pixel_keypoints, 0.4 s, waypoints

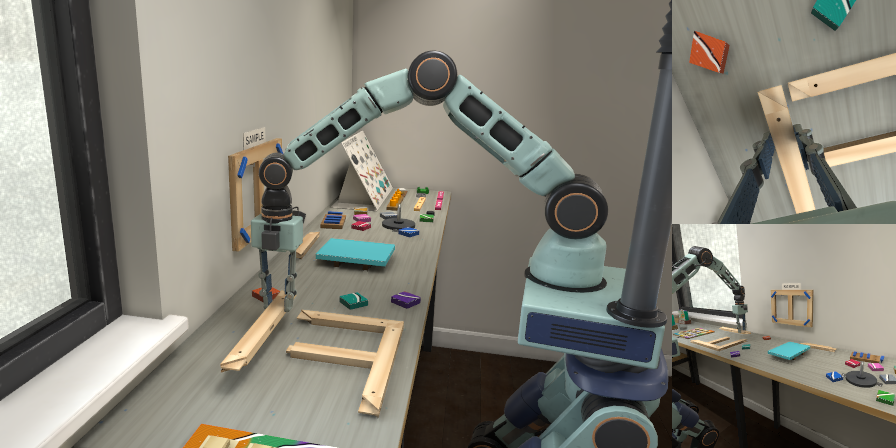R -124 162 1180, -2 96 28, 97 8 -22, 33. Base. Camera 1362, 1 -96 -28

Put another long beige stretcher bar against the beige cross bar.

R443543505434620504453623505 B500500500
